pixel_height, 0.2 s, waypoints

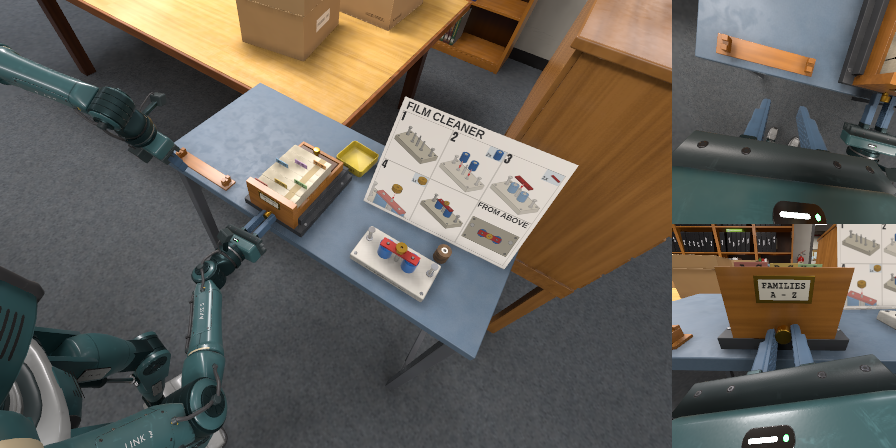R -129 735 495, 55 1 84, 82 -23 -53, 21. L -352 628 577, 17 95 27, 83 1 -55, 37. Base. Camera 771, 6 83 55, 100 -7 0

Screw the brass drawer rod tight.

R266216037531500548479 L174161142500500500500 B500500500
